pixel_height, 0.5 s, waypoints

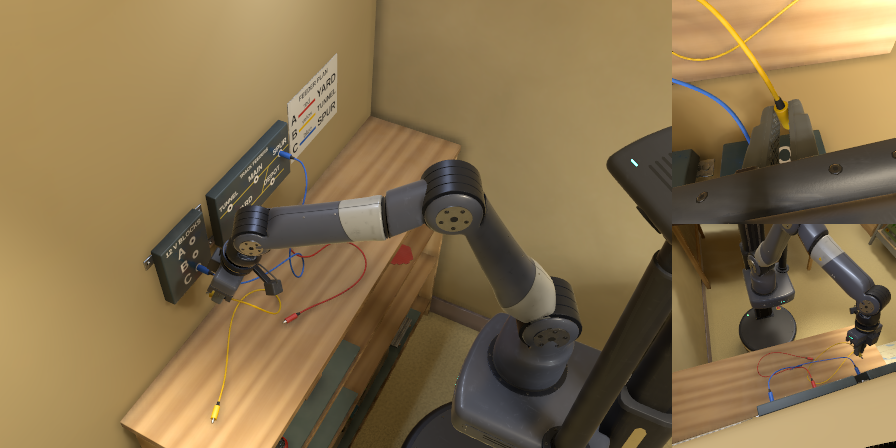R -222 1027 787, -38 92 10, -29 -1 -96, 12. Base. Camera 1235, 0 73 69, 100 0 0

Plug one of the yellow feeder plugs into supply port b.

R212264249500523500488 B500500500
